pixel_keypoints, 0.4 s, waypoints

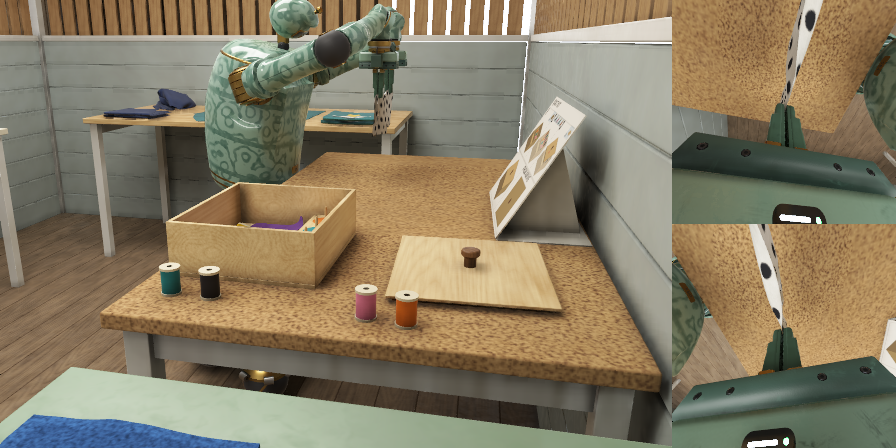R 127 -390 1825, 0 96 27, 97 7 -24, 2. L 172 -441 1988, 0 96 29, -97 -7 23, 2. Base. Camera 1202, 0 -96 -29

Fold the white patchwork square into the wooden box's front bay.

R542243500539305499544305501 L552241500549298499553298501 B498491500
